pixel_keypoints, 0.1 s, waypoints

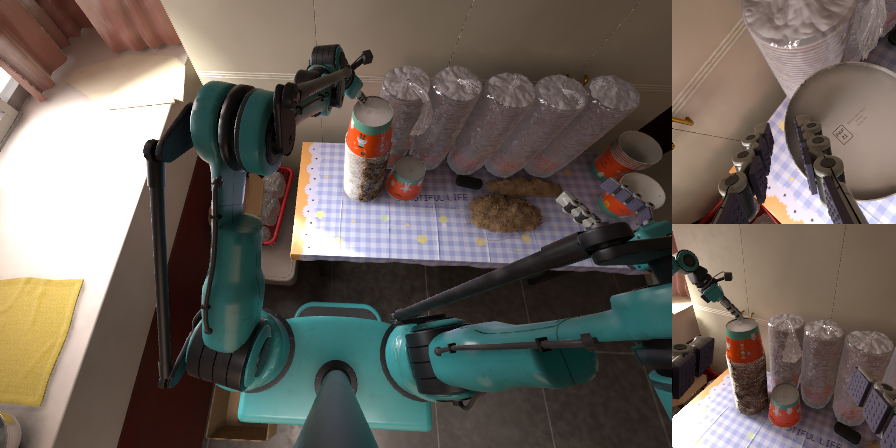R 463 -67 553, -38 -75 54, 92 -23 32, 116. L 70 -393 913, 35 -9 93, 72 67 -20, 23. Camera 1149, 0 -40 -92

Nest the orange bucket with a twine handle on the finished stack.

R805519498721456498768435498 L503277438528313440506287451
